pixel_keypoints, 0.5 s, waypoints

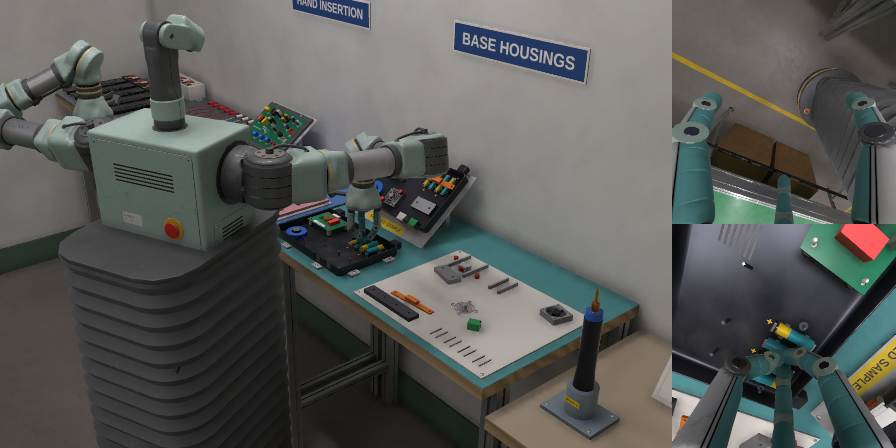R 71 35 1987, 2 90 43, 81 -27 52, 0, tips 0 -6 145, 4 3 146, -5 2 146. L -595 -177 1932, 2 90 43, 100 -6 7, 142, tips 0 82 147, 71 -41 147, -71 -41 147. Base. Camera 1711, -2 -90 -44

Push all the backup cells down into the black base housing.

R532458490522526485541517496t500523484i469482472m532483472 L256325499297392499231397499 B500500499
